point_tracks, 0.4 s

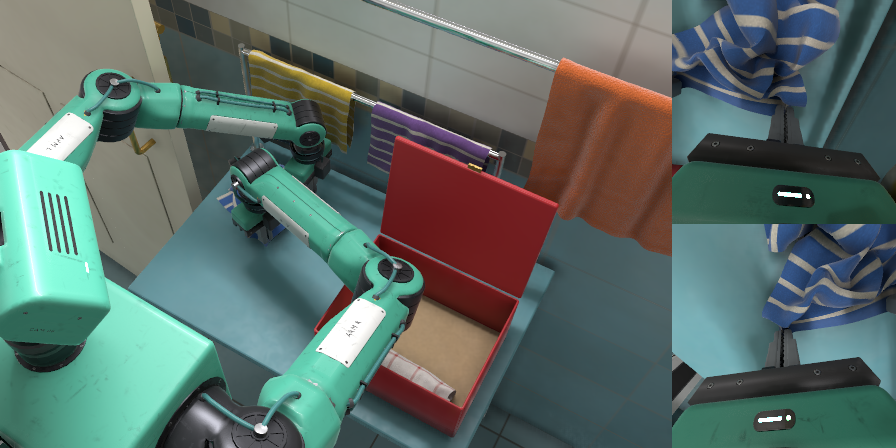R -146 24 1550, 1 57 82, 73 -57 38, 2. L -56 -74 1619, 1 58 82, 52 -70 49, 2. Base. Camera 1328, -1 -57 -82
0: (258.8, 200.0, 1.452)
1: (260.1, 237.7, 1.546)
2: (268.4, 231.5, 1.555)
10: (306.8, 152.4, 1.521)
11: (312.0, 185.2, 1.624)
12: (306.4, 192.3, 1.613)
base: (0.000, 0.000, 0.000)

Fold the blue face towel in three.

0: (264.4, 192.6, 1.397)
1: (266.0, 232.3, 1.491)
2: (272.6, 225.8, 1.500)
10: (304.1, 138.8, 1.474)
11: (308.7, 173.9, 1.577)
12: (304.5, 180.6, 1.567)
